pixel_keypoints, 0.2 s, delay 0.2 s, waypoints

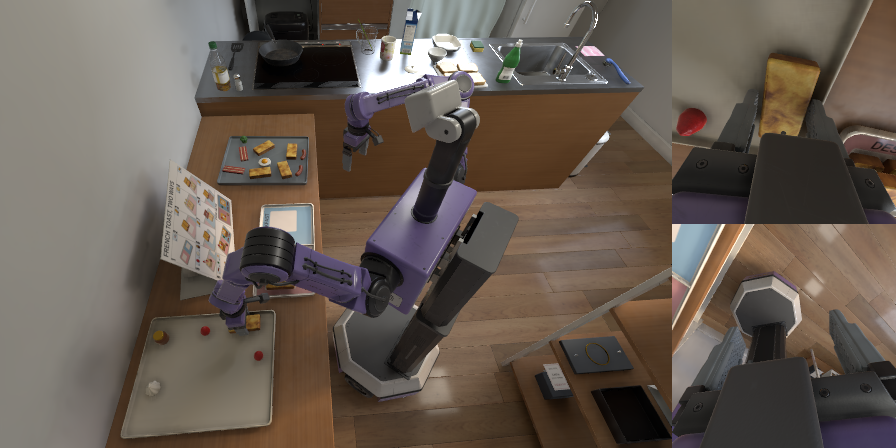R 68 -233 1131, -2 60 80, 57 -65 50, 94. L -297 317 1019, -2 60 80, -13 -79 59, 55. Base. Camera 1044, 2 -60 -80

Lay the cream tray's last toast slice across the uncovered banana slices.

R520360501 L399624500408631497407660503 B500500500
